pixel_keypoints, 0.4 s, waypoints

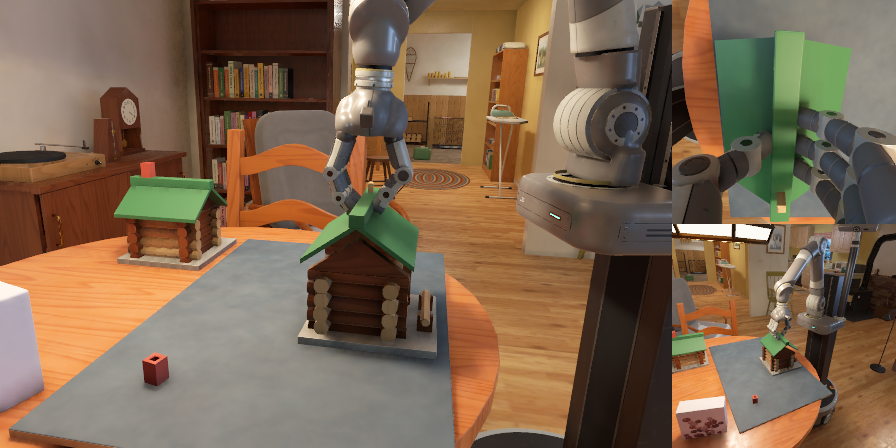R 49 -41 795, -5 96 28, -98 -10 18, 18, tips 0 -22 175, 30 19 178, 0 19 178, -30 19 178. Base. Camera 404, 2 -96 -27

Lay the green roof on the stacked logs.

R534363501535473503522472500t500525489i500487495m500487495r500487495 B500500500
